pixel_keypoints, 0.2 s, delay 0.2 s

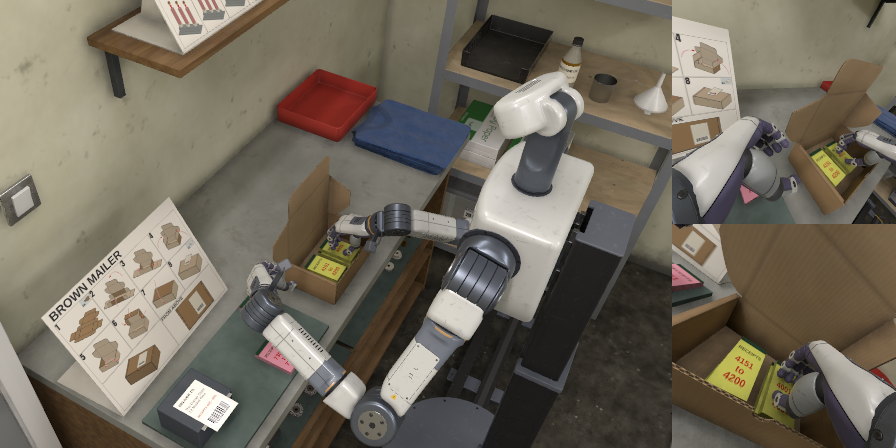R 12 67 1803, -24 62 74, -85 -51 15, 20, tips 14 30 124, 21 65 125, 4 65 125, -12 65 121, -27 68 110. L -126 129 1590, 50 7 86, 73 51 -47, 44, tips 15 -18 124, 21 -77 125, 4 -77 125, -12 -77 121, -28 -79 109. Base. Camera 1346, 5 -72 -69

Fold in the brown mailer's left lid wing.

R514502509510550508495537509t501498501m500500499r500500500l500500500 L389566524428560528404543523t500503500i500498500m500498500r500499500l500498500 B500500500
